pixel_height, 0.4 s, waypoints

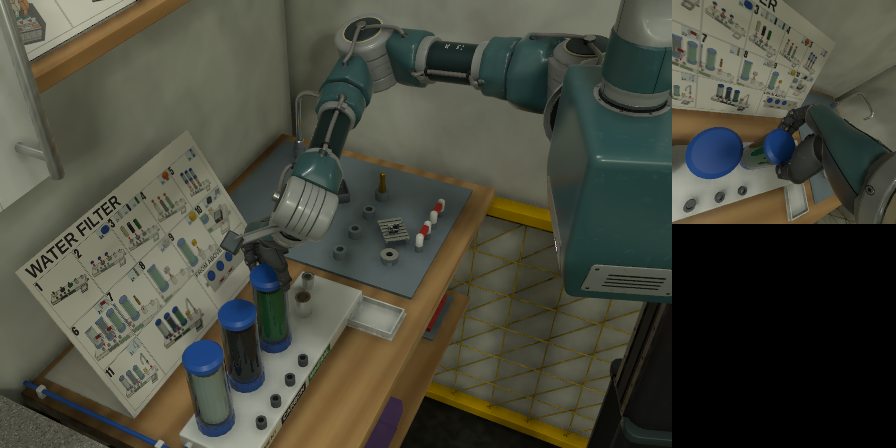R -119 780 817, 0 100 -1, -53 1 85, 47, tips 4 16 123, 26 78 125, 7 78 125, -10 43 56, -22 42 51. Base. Camera 962, -1 64 77, 100 2 0

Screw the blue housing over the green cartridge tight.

R268274183500505499485t518522497i496488498m498489498r500500500l500500500 B500500500
